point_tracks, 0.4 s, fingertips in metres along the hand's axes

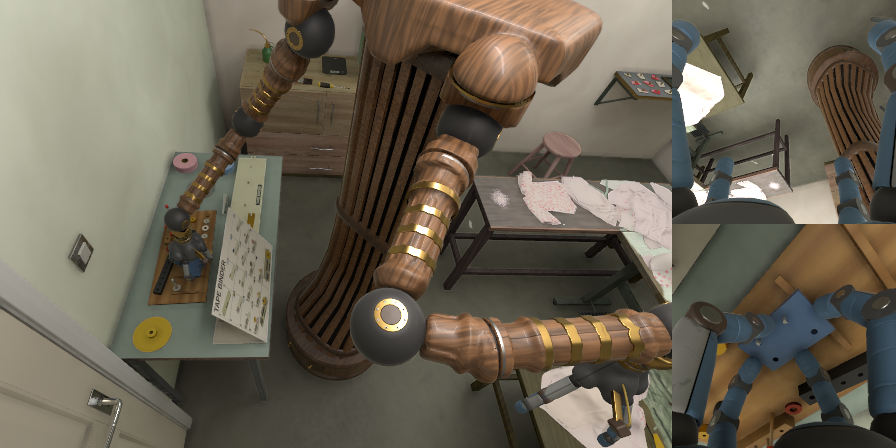R -566 162 1453, -10 63 77, -99 0 -13, 40, tips 0 -27 176, 53 0 178, 0 33 177, -50 -1 178. L 462 322 742, -10 60 79, -90 28 -32, 195, tips 0 110 179, 110 0 179, 0 -110 179, -110 0 179. Base. Camera 1339, 10 -60 -79
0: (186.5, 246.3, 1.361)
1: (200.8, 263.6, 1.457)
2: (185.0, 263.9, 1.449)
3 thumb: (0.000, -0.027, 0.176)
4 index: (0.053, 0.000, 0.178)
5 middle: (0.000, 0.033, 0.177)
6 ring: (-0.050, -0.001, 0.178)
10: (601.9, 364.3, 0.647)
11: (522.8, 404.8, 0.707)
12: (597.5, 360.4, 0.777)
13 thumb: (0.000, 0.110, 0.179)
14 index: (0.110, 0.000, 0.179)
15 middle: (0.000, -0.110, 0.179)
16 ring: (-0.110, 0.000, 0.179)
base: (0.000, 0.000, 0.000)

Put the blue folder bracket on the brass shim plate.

0: (186.1, 245.5, 1.357)
1: (198.5, 263.0, 1.453)
2: (186.7, 263.1, 1.447)
3 thumb: (0.000, -0.018, 0.172)
4 index: (0.032, 0.000, 0.172)
5 middle: (0.000, 0.015, 0.170)
6 ring: (-0.030, 0.000, 0.172)
10: (601.8, 364.2, 0.646)
11: (522.6, 404.8, 0.707)
12: (597.5, 360.3, 0.776)
